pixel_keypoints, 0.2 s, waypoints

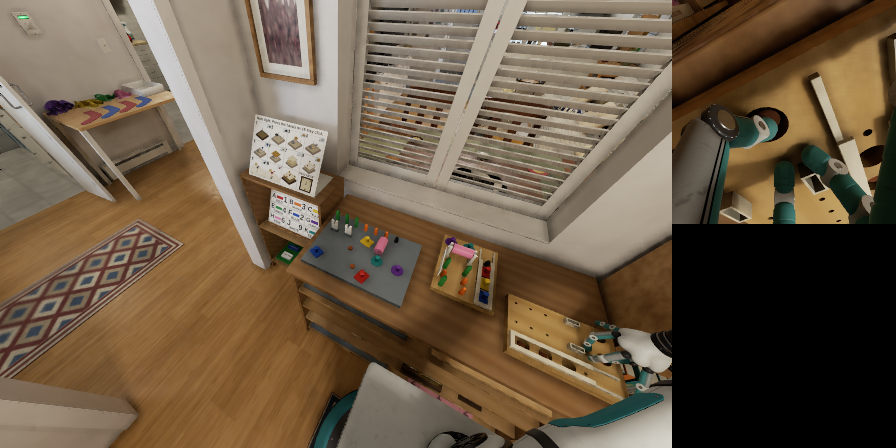R 805 404 688, -22 61 76, -92 -40 5, 31, tips 0 -23 146, 113 -37 129, 14 19 146, -14 19 147, -113 -36 129. Base. Head 29 46. Camera 817, 0 -69 -72

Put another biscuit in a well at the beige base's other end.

R813681491771699492752686492t500498502i501500499m500500500r500500500l500500500 B500500500
